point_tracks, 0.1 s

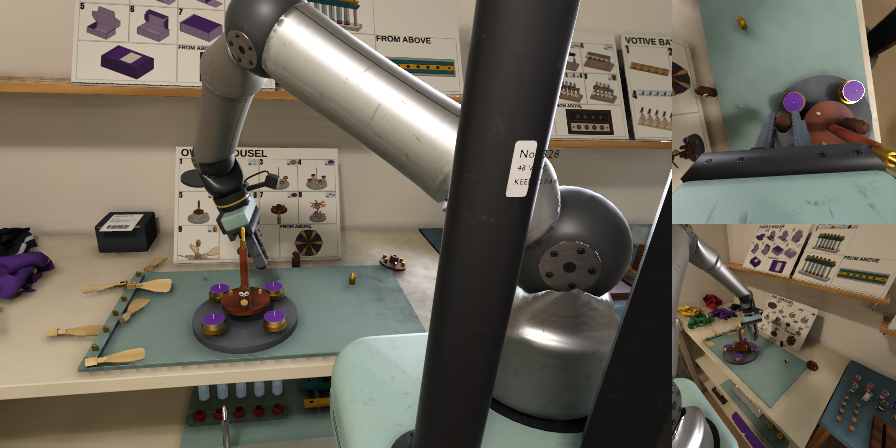R -153 69 867, 33 87 36, 5 37 -93, 21. Camera 1295, 4 -93 -36
0: (235.5, 205.0, 0.824)
1: (261.3, 252.5, 0.886)
2: (259.0, 261.5, 0.848)

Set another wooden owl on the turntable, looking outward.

0: (212.0, 203.7, 0.789)
1: (239.9, 253.6, 0.850)
2: (237.8, 261.6, 0.818)
